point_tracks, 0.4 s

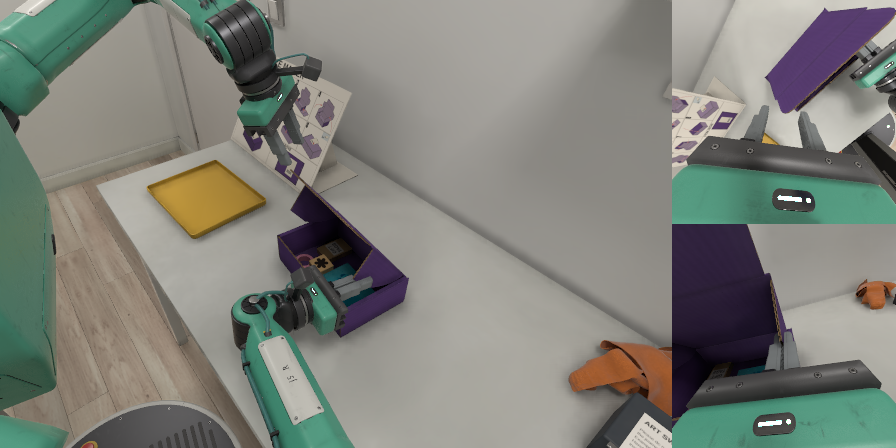R 50 104 714, 84 -25 48, 52 59 -62, 2. L -81 -136 705, 27 61 74, -35 78 -52, 44. Base. Camera 660, 2 -76 -65
0: (304.4, 302.9, 0.657)
1: (359.3, 276.1, 0.721)
2: (366.1, 284.3, 0.708)
10: (262.6, 89.1, 0.616)
11: (282.2, 159.7, 0.688)
12: (297.0, 135.2, 0.721)
base: (0.000, 0.000, 0.000)

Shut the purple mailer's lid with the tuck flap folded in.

0: (305.1, 303.4, 0.658)
1: (360.0, 278.2, 0.723)
2: (366.2, 285.7, 0.710)
10: (304.1, 89.6, 0.602)
11: (303.1, 162.6, 0.675)
12: (331.3, 145.1, 0.700)
